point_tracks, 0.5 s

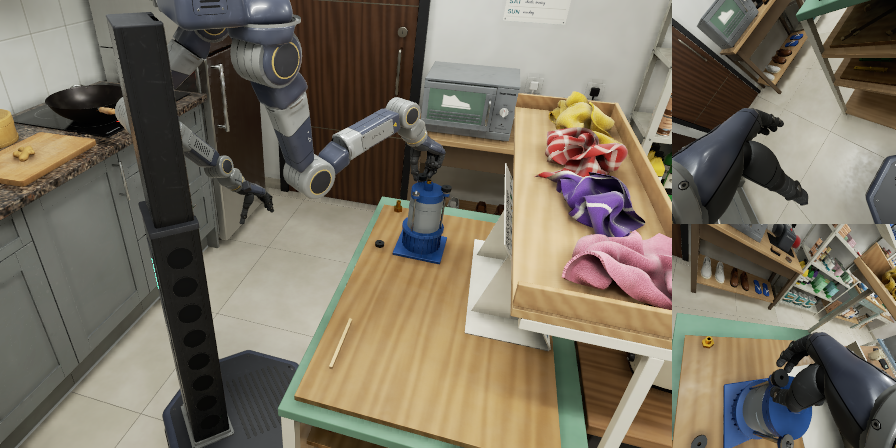R 247 -142 1406, -1 85 53, 81 -30 50, 29, tips 14 24 125, 24 69 126, 6 67 125, -9 41 58, -22 41 52. L -266 -32 1658, -2 85 53, -72 36 -60, 96, tips 15 12 123, 21 -106 124, 4 -106 125, -13 -107 122, -28 -104 102. Base. Camera 1655, 2 -85 -53
0: (426.1, 133.3, 1.342)
1: (415.3, 175.3, 1.394)
2: (427.7, 170.9, 1.418)
3: (0.014, 0.024, 0.125)
4: (0.024, 0.069, 0.126)
5: (0.006, 0.067, 0.125)
6: (-0.009, 0.041, 0.058)
7: (-0.022, 0.041, 0.052)
10: (253.3, 181.6, 1.595)
11: (241.5, 219.6, 1.623)
12: (269.6, 207.6, 1.693)
13: (0.015, 0.012, 0.123)
14: (0.021, -0.106, 0.124)
15: (0.004, -0.106, 0.125)
16: (-0.013, -0.107, 0.122)
17: (-0.028, -0.104, 0.102)
base: (0.000, 0.000, 0.000)

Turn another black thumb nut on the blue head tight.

0: (426.4, 134.2, 1.342)
1: (423.8, 177.7, 1.386)
2: (419.3, 170.2, 1.426)
3: (0.015, 0.025, 0.124)
4: (0.024, 0.068, 0.126)
5: (0.006, 0.068, 0.125)
6: (-0.010, 0.040, 0.066)
7: (-0.022, 0.039, 0.059)
10: (253.5, 181.7, 1.594)
11: (241.7, 219.6, 1.623)
12: (269.7, 207.7, 1.692)
